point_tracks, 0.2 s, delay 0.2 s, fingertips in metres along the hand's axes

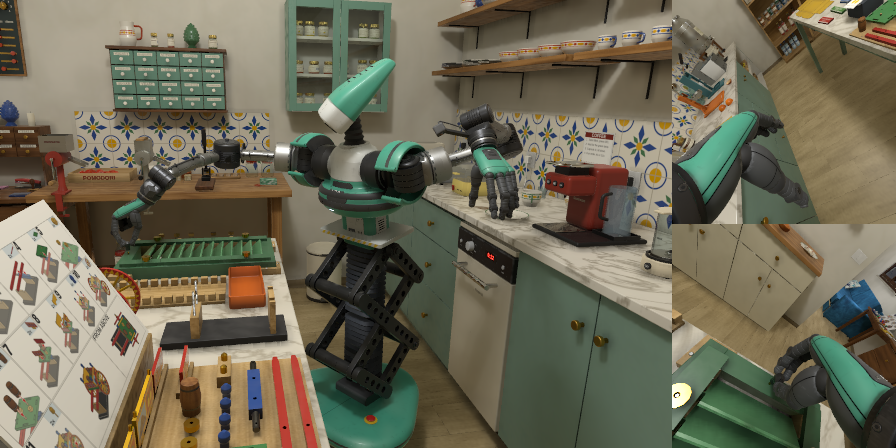R -627 54 1441, -4 98 22, -98 0 -20, 8, tips 14 34 124, 24 58 125, 6 56 125, -10 43 56, -22 42 51. L 336 -37 1088, -3 97 25, -19 -25 95, 96, tips 15 12 123, 21 -106 124, 4 -106 125, -13 -107 122, -28 -104 102. Base. Camera 1366, 2 -97 -25
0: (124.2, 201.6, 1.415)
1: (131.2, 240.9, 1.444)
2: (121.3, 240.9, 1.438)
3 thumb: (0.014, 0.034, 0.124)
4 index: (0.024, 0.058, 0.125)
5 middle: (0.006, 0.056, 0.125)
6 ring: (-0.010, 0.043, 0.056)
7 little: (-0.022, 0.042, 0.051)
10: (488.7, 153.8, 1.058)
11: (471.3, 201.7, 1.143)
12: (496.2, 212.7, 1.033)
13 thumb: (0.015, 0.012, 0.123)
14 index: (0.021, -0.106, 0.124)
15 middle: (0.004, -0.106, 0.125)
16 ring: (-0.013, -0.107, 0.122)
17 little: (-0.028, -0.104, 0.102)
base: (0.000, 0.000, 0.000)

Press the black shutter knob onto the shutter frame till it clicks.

0: (124.5, 204.3, 1.417)
1: (129.9, 243.6, 1.445)
2: (122.9, 243.6, 1.441)
3 thumb: (0.017, 0.058, 0.115)
4 index: (0.021, 0.045, 0.121)
5 middle: (0.006, 0.045, 0.120)
6 ring: (-0.011, 0.044, 0.055)
